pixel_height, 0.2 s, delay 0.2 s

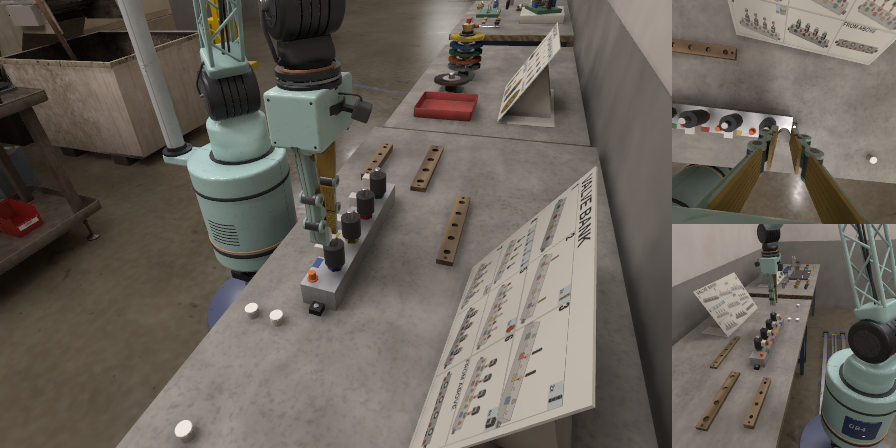R -50 405 554, -1 100 -3, -40 -3 -92, 24. Base. Camera 582, -4 59 81, 100 7 0

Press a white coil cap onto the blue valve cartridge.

R330220161503500499476
